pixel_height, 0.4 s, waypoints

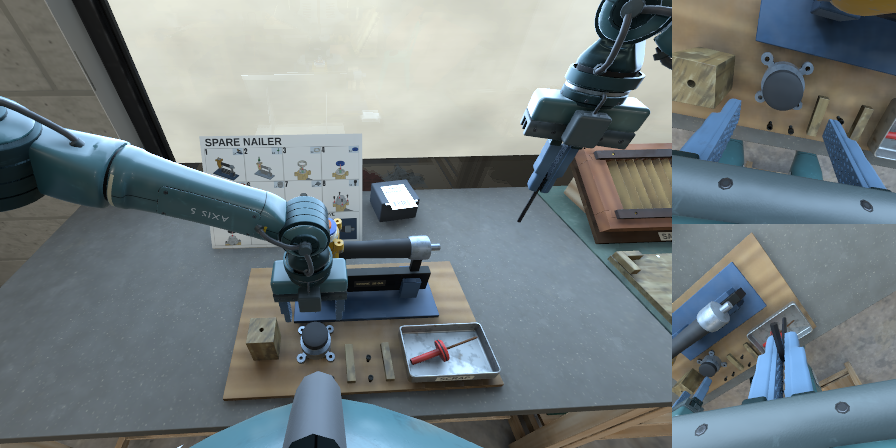R 304 239 355, -1 100 0, 94 1 -34, 4. L -40 456 267, 0 100 0, 100 0 5, 78. Base. Head -3 42. Camera 593, 0 67 74, 100 0 0

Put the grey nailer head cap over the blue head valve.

R540181353500500500496 L315340028500500500500 B500500500
